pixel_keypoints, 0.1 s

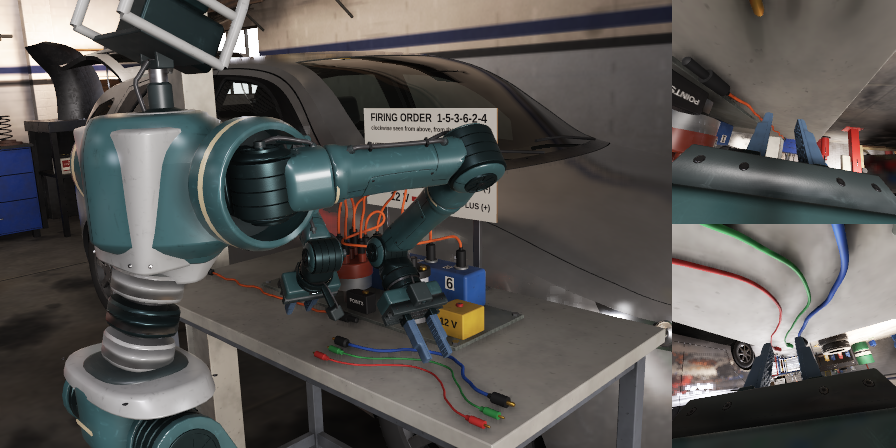R 168 217 1109, 36 80 -48, 89 -14 43, 31. L -77 170 1357, -26 54 80, -92 11 -37, 32. Base. Camera 1330, -5 -98 -22

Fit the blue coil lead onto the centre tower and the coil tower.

R569599500 L475580500 B501468500
